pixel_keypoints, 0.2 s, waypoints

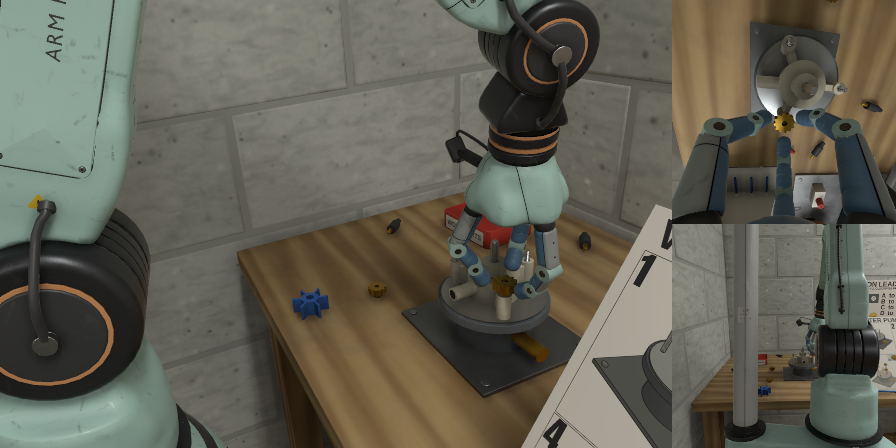R 185 53 562, 10 81 58, 99 -7 -7, 33, tips 0 -24 146, 21 12 147, -21 12 147. Base. Camera 421, -9 -90 -42

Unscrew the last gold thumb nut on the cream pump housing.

R680431500641562518695581481t500500500i500500500m500500500 B500500500
